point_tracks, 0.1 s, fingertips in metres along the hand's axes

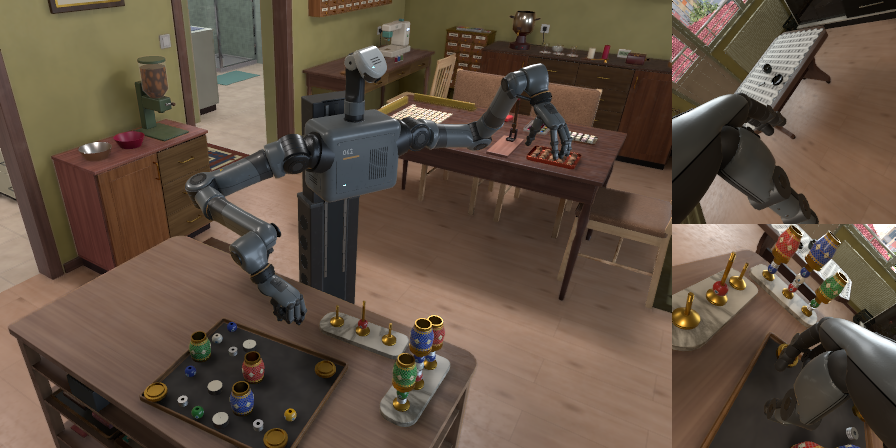R -125 252 1389, -1 87 49, 89 23 -39, 20, tips 17 21 124, 26 71 125, 6 44 75, -13 40 67. L 642 -235 1625, -2 87 49, -49 -43 76, 96, tips 17 13 122, 29 -106 123, 6 -107 125, -18 -107 121. Camera 1020, 2 -87 -49
0: (286.0, 281.1, 1.330)
1: (281.3, 315.9, 1.397)
2: (294.2, 320.4, 1.381)
3 thumb: (0.017, 0.021, 0.124)
4 index: (0.026, 0.071, 0.125)
5 middle: (0.006, 0.044, 0.075)
6 ring: (-0.013, 0.040, 0.067)
10: (550.7, 109.2, 1.567)
11: (527.9, 141.3, 1.669)
12: (557.4, 153.4, 1.581)
13 thumb: (0.017, 0.013, 0.122)
14 index: (0.029, -0.106, 0.123)
15 middle: (0.006, -0.107, 0.125)
16 ring: (-0.018, -0.107, 0.121)

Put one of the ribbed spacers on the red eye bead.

0: (266.0, 287.5, 1.330)
1: (262.5, 321.7, 1.398)
2: (274.7, 326.8, 1.380)
4 index: (0.025, 0.071, 0.125)
5 middle: (0.006, 0.044, 0.074)
10: (550.9, 109.3, 1.567)
11: (528.0, 141.4, 1.669)
12: (557.6, 153.5, 1.581)
